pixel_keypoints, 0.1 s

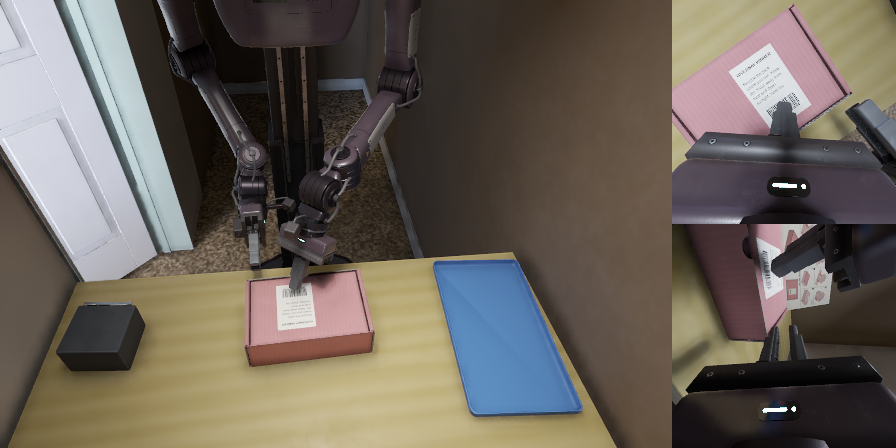R -175 84 942, 14 82 -56, 4 -57 -82, 14. L -85 125 914, -26 91 32, -85 -37 38, 0. Base. Camera 824, 1 -72 -69

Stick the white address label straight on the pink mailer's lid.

R417490500420562500418551500 L474516511456589510464595510 B500500500
